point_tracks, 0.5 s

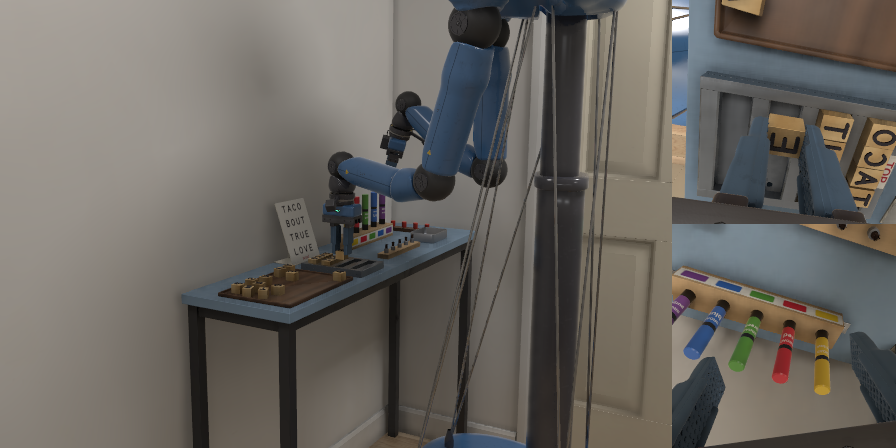R 156 -147 2442, -24 89 38, -11 36 -93, 94. L 16 67 2169, 0 98 18, -86 -9 50, 25. Base. Camera 531, 0 -98 -18
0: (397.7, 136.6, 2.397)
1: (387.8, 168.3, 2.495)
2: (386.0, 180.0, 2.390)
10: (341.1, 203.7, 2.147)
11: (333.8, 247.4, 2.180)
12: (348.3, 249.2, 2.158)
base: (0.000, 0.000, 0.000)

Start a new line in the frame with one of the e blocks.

10: (341.1, 211.2, 2.151)
11: (337.8, 255.1, 2.178)
12: (344.2, 256.0, 2.168)
